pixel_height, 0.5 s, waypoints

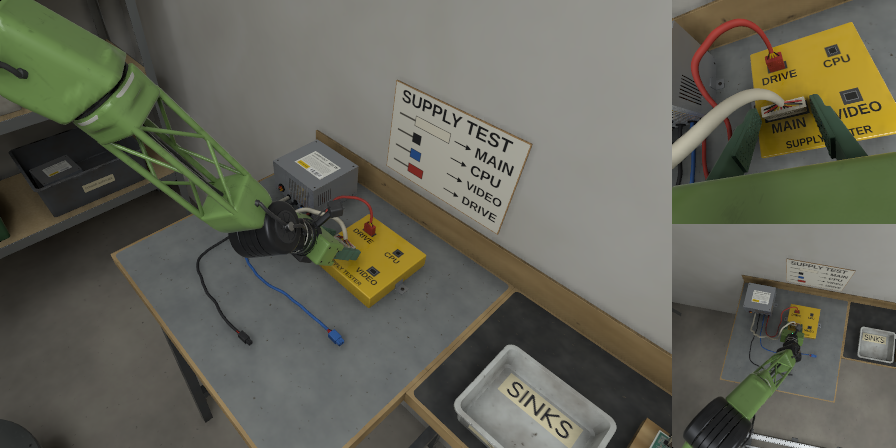R 27 678 641, 55 66 50, 66 1 -75, 64. Base. Camera 727, 1 69 72, 100 -2 0

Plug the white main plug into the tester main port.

R336242065499500500500 B500500500
